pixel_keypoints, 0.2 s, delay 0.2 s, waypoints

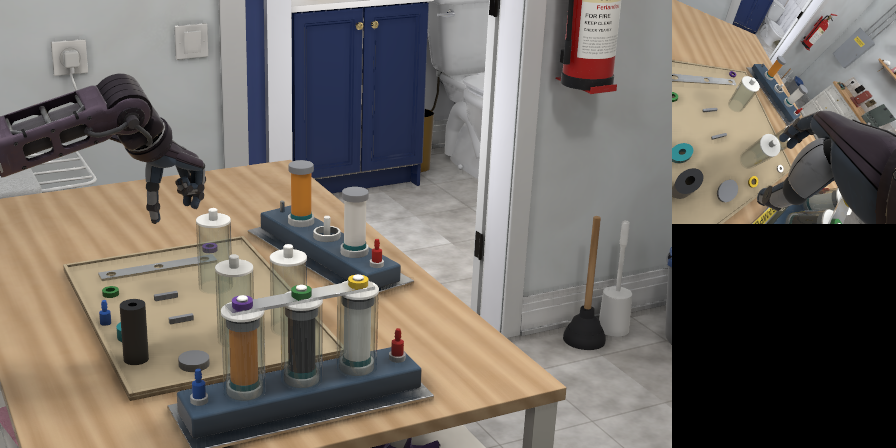R -231 -24 1588, -1 92 38, 57 -31 76, 60, tips 12 3 104, 20 76 105, 5 76 106, -8 34 55, -18 33 50. Base. Camera 847, 1 -92 -38

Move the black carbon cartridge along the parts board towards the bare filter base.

R335354500320486501356462499t500500500i500501500m500500500l500500500 B498545500
